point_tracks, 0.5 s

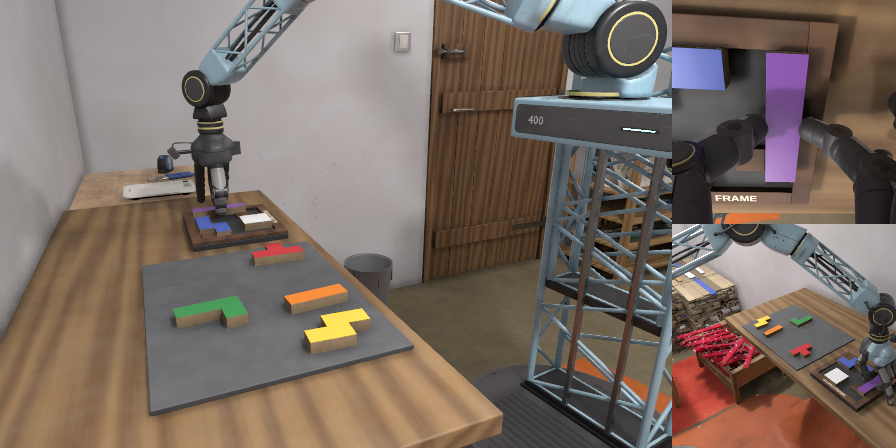R -290 -49 1180, 1 94 34, -38 -31 87, 26, tips 0 -26 175, 30 95 176, 0 23 177, -30 95 176. Camera 357, -2 -95 -31
0: (212.5, 155.3, 1.140)
1: (218.9, 205.9, 1.160)
2: (215.9, 200.8, 1.200)
3: (0.000, -0.026, 0.175)
4: (0.030, 0.095, 0.176)
5: (0.000, 0.023, 0.177)
6: (-0.030, 0.095, 0.176)

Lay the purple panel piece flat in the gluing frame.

0: (212.5, 155.1, 1.140)
1: (218.9, 205.9, 1.159)
2: (215.8, 200.6, 1.201)
3: (0.000, -0.027, 0.175)
5: (0.000, 0.024, 0.177)
6: (-0.030, 0.095, 0.177)
